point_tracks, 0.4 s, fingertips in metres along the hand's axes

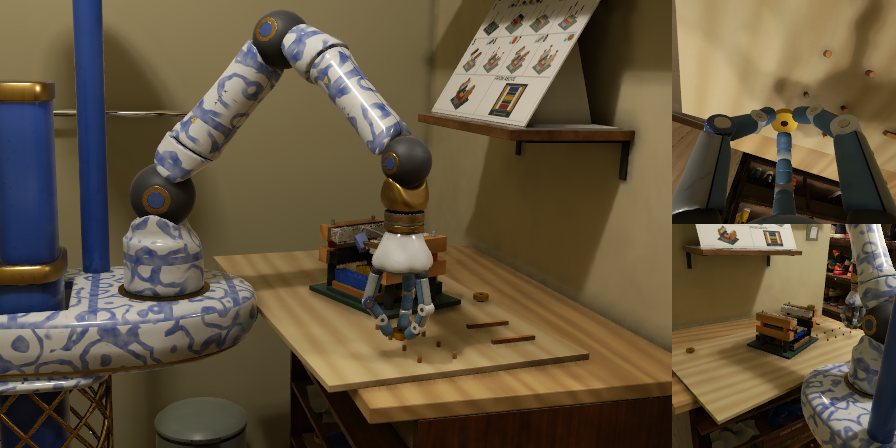R 97 155 1193, -2 98 20, 98 -2 20, 23, tips 0 -19 146, 17 9 146, -18 11 146. Base. Camera 445, 3 -98 -20
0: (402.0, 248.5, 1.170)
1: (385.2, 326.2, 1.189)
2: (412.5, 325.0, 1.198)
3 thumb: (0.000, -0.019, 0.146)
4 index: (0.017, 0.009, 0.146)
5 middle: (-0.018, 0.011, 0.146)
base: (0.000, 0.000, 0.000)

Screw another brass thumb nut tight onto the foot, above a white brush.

0: (416.4, 206.6, 1.249)
1: (409.5, 281.7, 1.260)
2: (416.0, 277.7, 1.285)
3 thumb: (0.000, -0.009, 0.142)
4 index: (0.005, 0.003, 0.140)
5 middle: (-0.006, 0.003, 0.140)
